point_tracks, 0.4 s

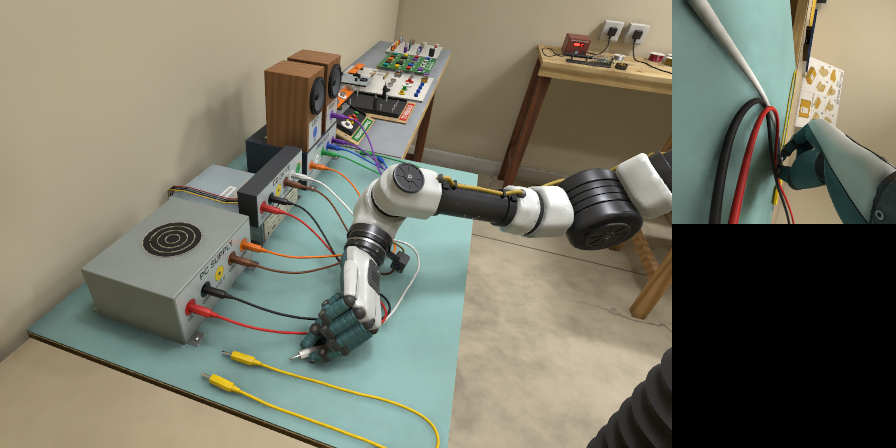R -29 163 542, -76 65 -1, 43 49 -76, 0, tips 13 38 125, 16 58 126, 7 44 65, -10 41 58, -21 40 52. Base. Camera 464, 6 -81 -59
0: (382.3, 287.3, 0.544)
1: (310.2, 340.7, 0.550)
2: (316.1, 351.6, 0.535)
3: (0.013, 0.038, 0.125)
4: (0.016, 0.058, 0.126)
5: (0.007, 0.044, 0.065)
6: (-0.010, 0.041, 0.058)
7: (-0.021, 0.040, 0.052)
base: (0.000, 0.000, 0.000)

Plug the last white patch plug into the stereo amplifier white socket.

0: (428.7, 290.4, 0.514)
1: (351.9, 346.8, 0.520)
2: (359.3, 358.5, 0.504)
3: (0.015, 0.047, 0.122)
4: (0.017, 0.049, 0.123)
5: (0.007, 0.045, 0.064)
6: (-0.011, 0.042, 0.056)
7: (-0.021, 0.041, 0.051)
